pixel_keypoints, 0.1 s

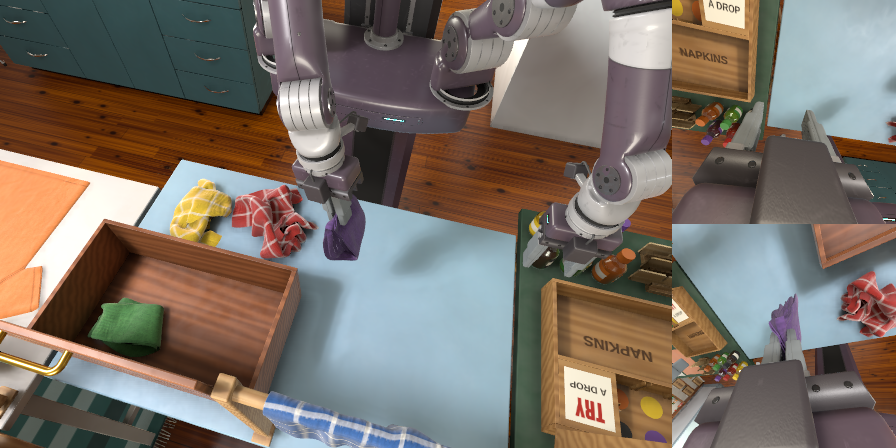R 6 -18 703, 20 62 76, -86 -26 44, 10. L 358 63 684, -1 55 83, -96 -23 14, 56. Base. Camera 1657, 1 -55 -84

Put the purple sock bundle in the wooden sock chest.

R463413487487491491474486487 L748495500687546500734563500 B500500500
